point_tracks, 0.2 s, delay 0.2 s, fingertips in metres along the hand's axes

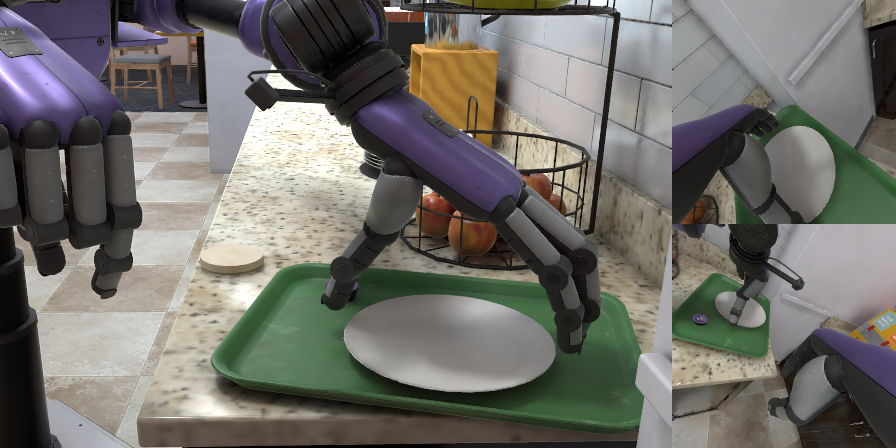R -247 35 711, -1 95 32, 80 20 -56, 33, tips 26 41 218, 26 124 220, 11 76 130, -17 70 116, -37 68 105. L 116 103 778, 0 95 30, -92 -12 37, 168, tips 26 43 201, 37 -207 201, 7 -207 202, -22 -208 196, -49 -204 162. Camera 382, 1 -95 -32
0: (61.8, 135.9, 0.673)
1: (58.8, 253.9, 0.726)
2: (92.5, 266.3, 0.696)
3 thumb: (0.026, 0.041, 0.218)
4 index: (0.026, 0.124, 0.220)
5 middle: (0.011, 0.076, 0.130)
6 ring: (-0.017, 0.070, 0.116)
7 little: (-0.037, 0.068, 0.105)
10: (451.2, 211.3, 0.742)
11: (361.7, 307.2, 0.813)
12: (538.1, 337.2, 0.743)
13 thumb: (0.026, 0.043, 0.201)
14 index: (0.037, -0.207, 0.201)
15 middle: (0.007, -0.207, 0.202)
16 ring: (-0.022, -0.208, 0.196)
17 little: (-0.049, -0.204, 0.162)

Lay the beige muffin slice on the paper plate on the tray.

0: (61.7, 135.3, 0.673)
1: (58.8, 253.3, 0.726)
2: (92.4, 265.7, 0.696)
4 index: (0.026, 0.123, 0.220)
5 middle: (0.011, 0.076, 0.129)
6 ring: (-0.018, 0.070, 0.115)
10: (409.6, 162.9, 0.774)
11: (330.1, 257.3, 0.852)
12: (491.8, 285.5, 0.771)
13 thumb: (0.026, 0.030, 0.210)
14 index: (0.037, -0.195, 0.211)
15 middle: (0.007, -0.195, 0.212)
16 ring: (-0.022, -0.195, 0.206)
17 little: (-0.049, -0.189, 0.174)
